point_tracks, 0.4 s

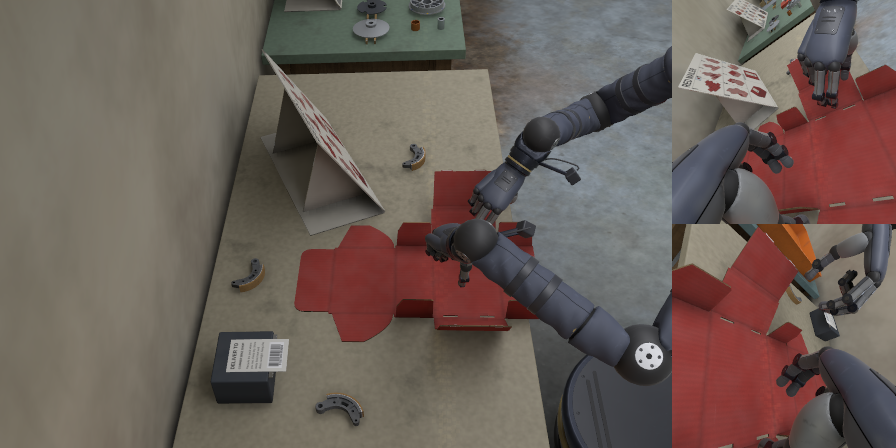R 321 0 1627, -23 62 75, -62 50 -61, 55, tips 15 9 124, 24 81 125, 6 77 125, -10 40 66, -21 39 60. L 229 81 1464, 6 67 74, 26 71 -66, 51, tips 15 -9 124, 24 -74 125, 6 -77 125, -10 -40 66, -21 -39 60. Base. Camera 1251, -7 -72 -69
0: (507.2, 186.4, 1.536)
1: (493.2, 214.3, 1.649)
2: (475.9, 231.9, 1.604)
3: (0.015, 0.009, 0.124)
4: (0.024, 0.081, 0.125)
5: (0.006, 0.077, 0.125)
6: (-0.010, 0.040, 0.066)
7: (-0.021, 0.039, 0.060)
10: (457.6, 223.4, 1.375)
11: (460.7, 278.9, 1.440)
12: (447.3, 251.5, 1.487)
13: (0.015, -0.009, 0.124)
14: (0.024, -0.074, 0.125)
15: (0.006, -0.077, 0.125)
16: (-0.010, -0.040, 0.066)
17: (-0.021, -0.039, 0.060)
base: (0.000, 0.000, 0.000)

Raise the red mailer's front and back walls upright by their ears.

0: (530.9, 190.4, 1.547)
1: (495.8, 213.1, 1.651)
2: (488.4, 227.5, 1.610)
3: (0.015, 0.022, 0.123)
4: (0.023, 0.070, 0.125)
5: (0.006, 0.069, 0.124)
6: (-0.010, 0.040, 0.065)
7: (-0.021, 0.039, 0.059)
10: (440.7, 231.4, 1.400)
11: (443.0, 283.7, 1.467)
12: (436.6, 263.0, 1.505)
13: (0.015, -0.020, 0.124)
14: (0.024, -0.070, 0.125)
15: (0.006, -0.070, 0.125)
